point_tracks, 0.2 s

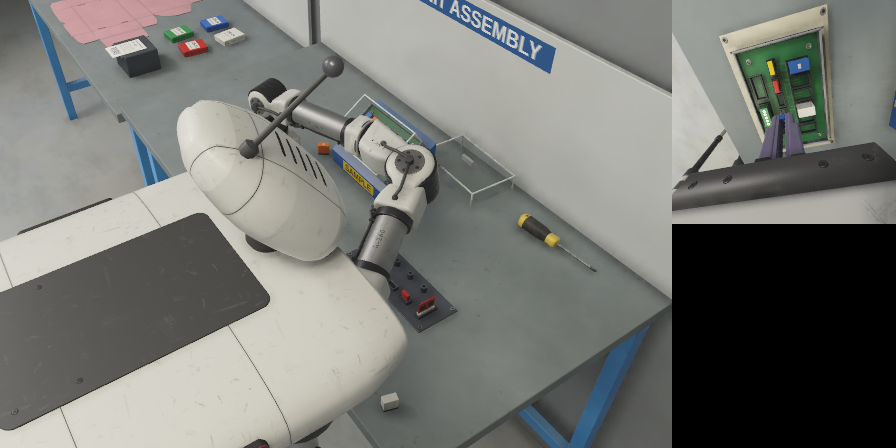R -132 -89 1496, 2 74 67, 84 -38 39, 6. Base. Camera 1044, -1 -73 -68
0: (271.9, 139.3, 1.415)
1: (271.3, 185.3, 1.491)
2: (281.4, 181.2, 1.501)
base: (0.000, 0.000, 0.000)

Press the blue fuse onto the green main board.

0: (269.5, 142.4, 1.428)
1: (270.1, 187.1, 1.505)
2: (277.8, 183.9, 1.513)
